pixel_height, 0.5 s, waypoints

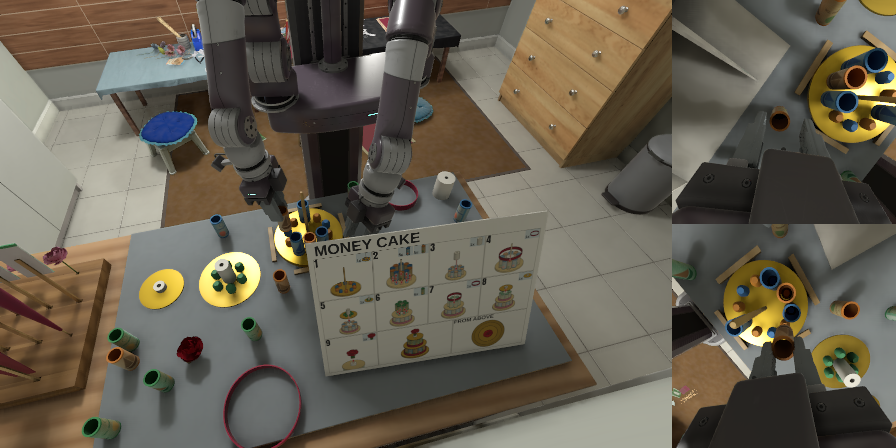R -146 561 454, 17 98 -2, -17 1 -99, 26. L 29 611 406, -25 95 -18, -57 1 82, 44. Base. Camera 725, -2 81 59, 100 3 0

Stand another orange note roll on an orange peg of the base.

R279213148499500499498 L357242102 B500500500
